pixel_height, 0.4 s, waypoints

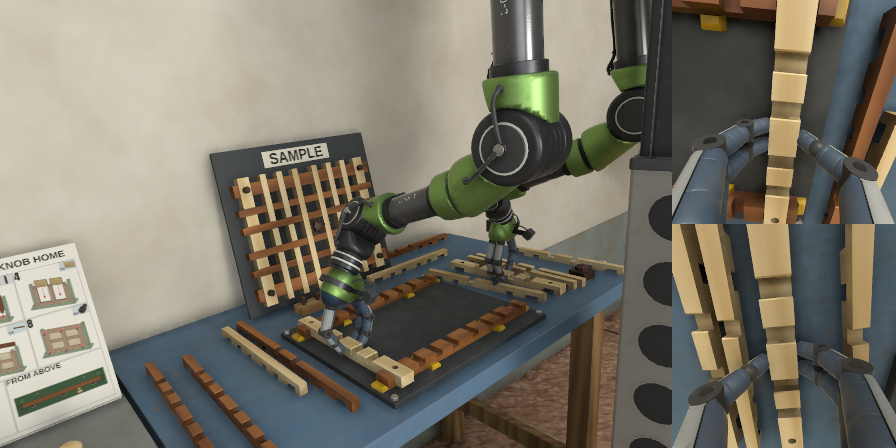R 397 472 1192, 0 100 0, -75 0 -66, 27, tips 0 -23 145, 12 21 147, -12 21 147. L -13 458 849, 3 100 0, -79 3 -62, 25, tips 0 21 145, 12 -21 146, -12 -21 146. Base. Camera 494, -2 25 97, 100 8 0

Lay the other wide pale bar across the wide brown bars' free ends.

R502270021500500500483t500515494i500488495m500488496 L348343032500500500485t500486495i500512496m500511497 B500500500
